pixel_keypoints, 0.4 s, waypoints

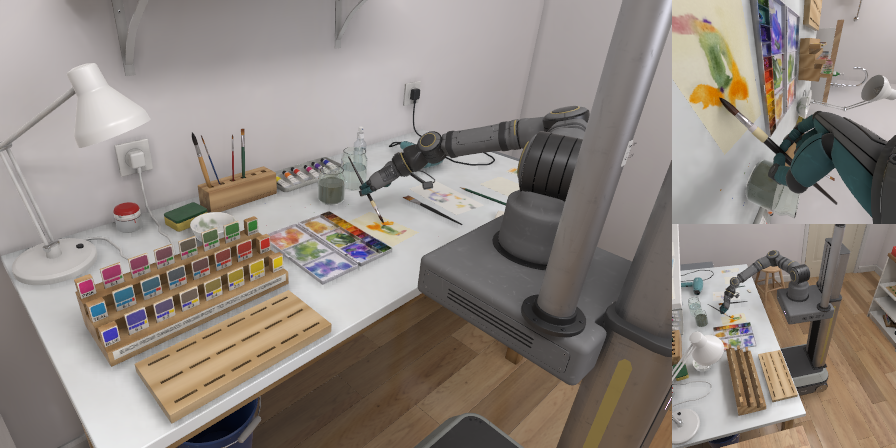R 78 -84 1310, -47 34 81, -76 30 -57, 0, tips 15 29 91, 16 46 92, 5 37 54. Base. Camera 634, 2 -87 -49

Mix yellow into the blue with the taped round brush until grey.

R552418501531445503522448499t500504497i501496498m500499500 B500500500
